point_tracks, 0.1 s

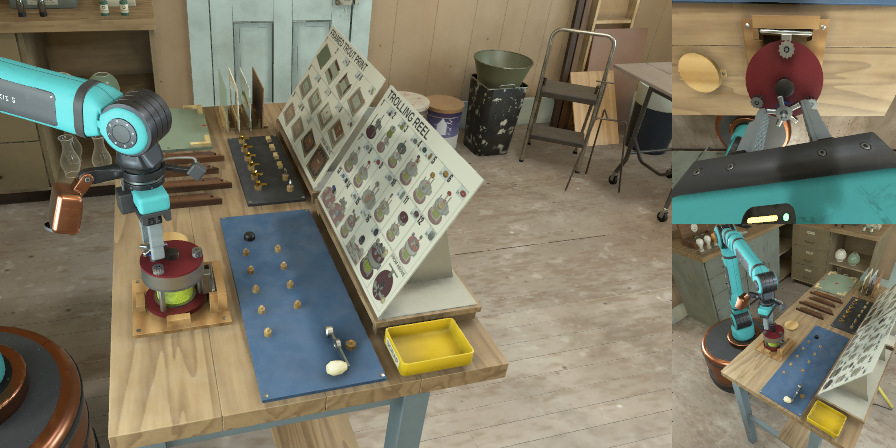R -313 33 1042, -5 84 54, 49 49 -72, 46. Camera 742, 6 -84 -54
0: (143.6, 181.0, 0.977)
1: (146.6, 232.8, 1.066)
2: (157.4, 252.8, 1.018)

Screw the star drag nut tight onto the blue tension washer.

0: (144.0, 181.4, 0.976)
1: (155.6, 233.4, 1.065)
2: (147.8, 252.4, 1.018)
